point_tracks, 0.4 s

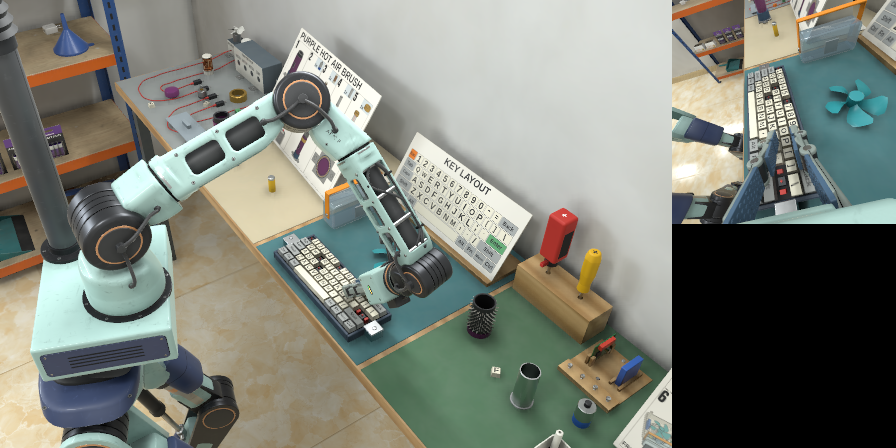R 43 130 1390, -39 17 90, 83 -35 43, 23. Base. Camera 1838, 0 -76 -65
0: (382.2, 280.4, 1.281)
1: (347.2, 290.2, 1.380)
2: (364.2, 282.0, 1.399)
base: (0.000, 0.000, 0.000)

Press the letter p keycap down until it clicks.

0: (382.3, 278.7, 1.278)
1: (347.3, 288.6, 1.377)
2: (364.3, 280.4, 1.396)
